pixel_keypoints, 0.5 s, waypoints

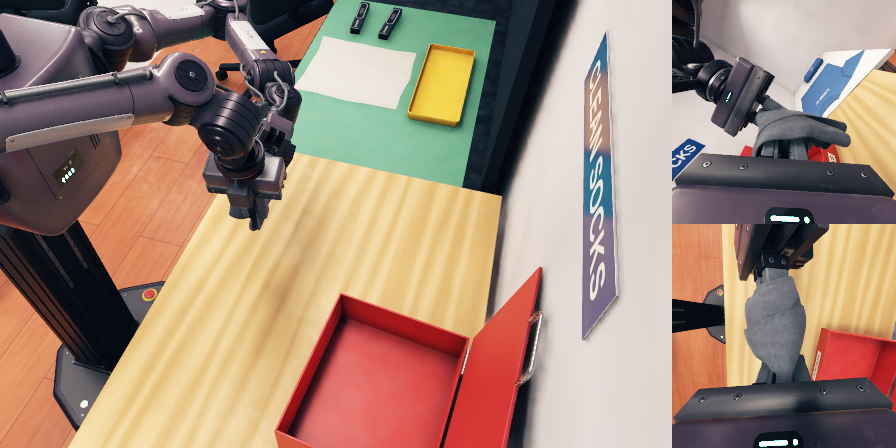R -130 -24 873, 2 49 87, 99 11 -9, 17. L -132 -61 877, -14 76 -63, -45 52 73, 10. Base. Camera 961, 0 -63 -77

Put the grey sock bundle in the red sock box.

R406411500411473499427476500 L441342533424417535427403539 B500500500
